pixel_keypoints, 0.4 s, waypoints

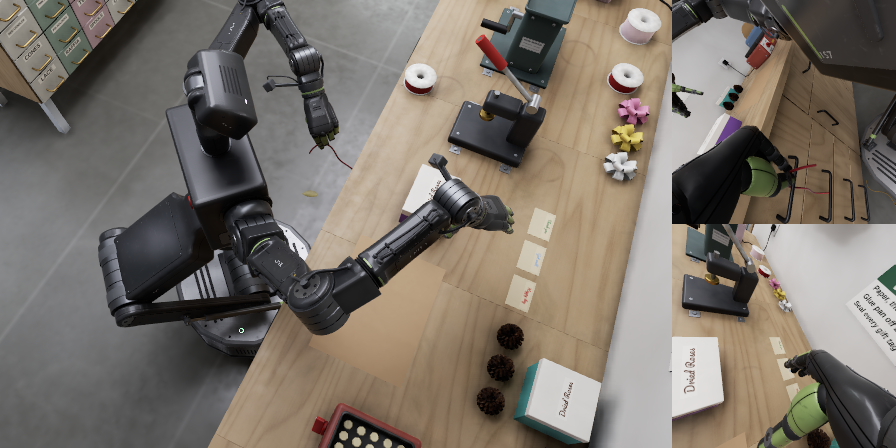R 293 3 1115, -4 44 90, 93 -30 19, 96, tips 15 -12 123, 21 106 124, 4 106 125, -13 107 122, -28 104 102. L -39 -216 1410, 15 49 86, -22 -83 51, 0, tips 15 -38 126, 17 -51 125, 6 -45 63, -10 -43 56, -22 -42 51. Camera 2062, 4 -44 -90

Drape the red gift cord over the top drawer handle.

R653460500612513500660489500 L469362545478396543477404544t501482494i502514495m500500501r500500500l501501501
